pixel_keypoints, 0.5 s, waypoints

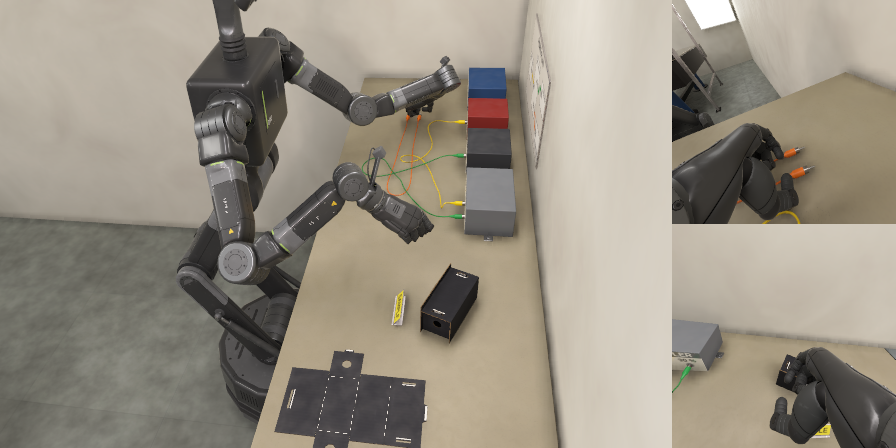R 181 14 1461, 28 46 84, 86 27 -43, 12, tips 17 28 106, 18 66 107, 6 44 74, -10 40 66, -22 39 60. L 289 -394 2166, 17 46 87, 97 9 -24, 12, tips 18 -28 106, 18 -66 108, 6 -44 75, -10 -41 66, -21 -39 60. Base. Camera 1112, -7 -78 -63

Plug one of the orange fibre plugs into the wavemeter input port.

R566470500t500500500i500500500m500500500r500500500l501500500 L580300503583334503577333502t500499500i500501500m500500500r500500500l500500500 B500500500
